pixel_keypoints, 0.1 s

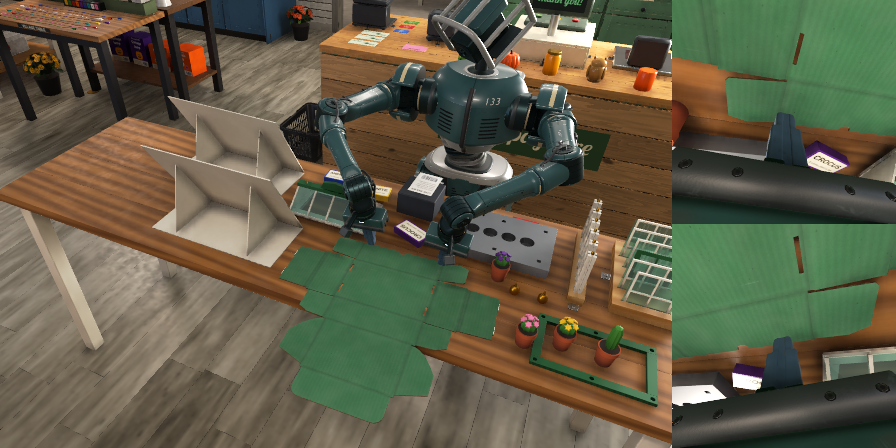R 98 44 1409, 21 63 75, -91 -15 39, 0. L 283 96 1342, 1 59 81, -91 -32 25, 0. Base. Camera 960, 0 -79 -62

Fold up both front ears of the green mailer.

R519478504530521503524519503 L619517495606552496616558495 B500500500
